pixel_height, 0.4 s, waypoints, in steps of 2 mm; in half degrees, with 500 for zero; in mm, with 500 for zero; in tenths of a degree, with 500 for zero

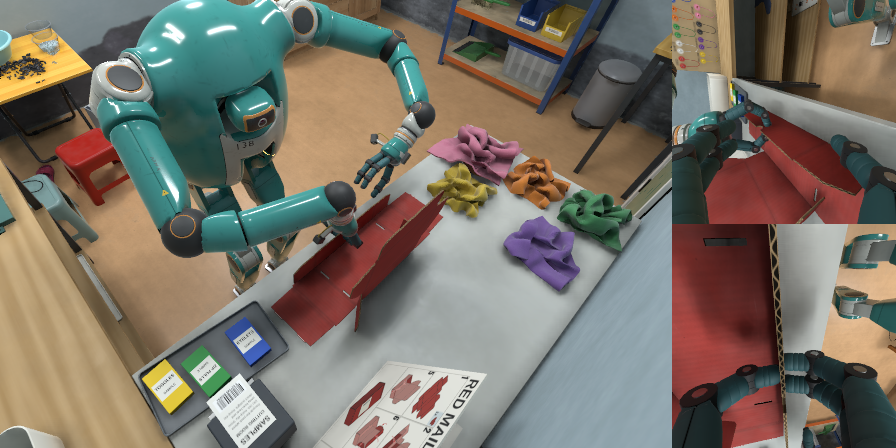R 33 814 590, 8 95 29, -72 -15 68, 0, tips 0 -10 128, 12 5 130, -12 5 130. L 102 756 708, -58 57 -59, 39 82 41, 99, tips 0 58 145, 12 -58 147, -12 -57 147. Base. Camera 1633, 1 79 61, 100 -2 0

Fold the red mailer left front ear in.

R342236406488502488500t500511495i500490495m500490493 L379194435500500500488t500496500i500504500m500504500
